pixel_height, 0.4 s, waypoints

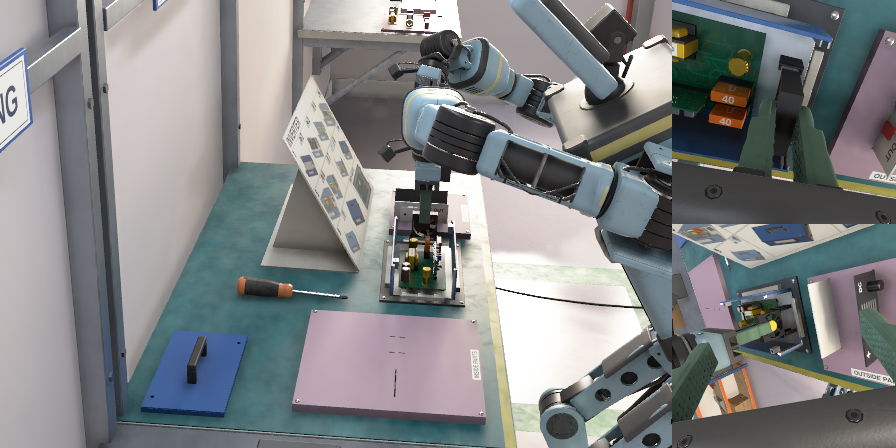R 187 699 2046, -29 65 -70, 5 74 67, 110. L 199 808 1829, 1 100 -1, 8 1 100, 14. Base. Camera 877, 1 41 91, 100 -3 0

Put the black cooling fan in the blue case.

R413126178 L423217061500500500486 B500500500
